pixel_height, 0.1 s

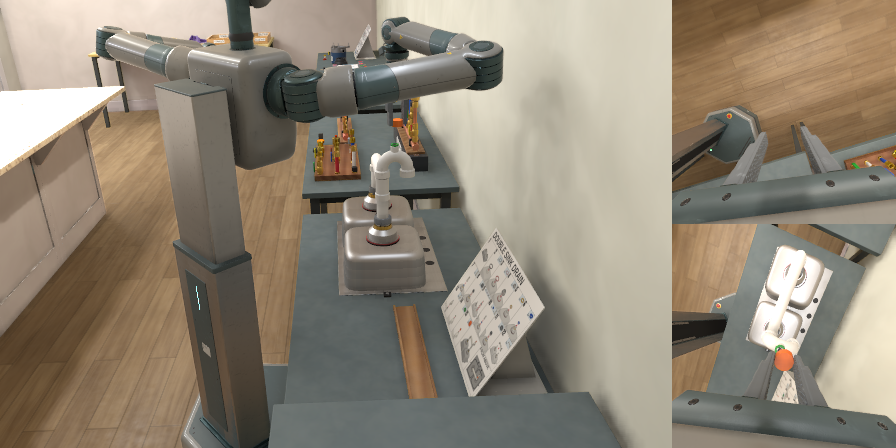R 164 472 1754, 1 100 0, 97 -1 24, 33. L -467 577 2214, 0 100 0, 16 0 99, 60. Base. Camera 984, -2 42 91, 100 4 0

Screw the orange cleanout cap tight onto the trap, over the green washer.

R394123503499490500490 L219122407 B500500500
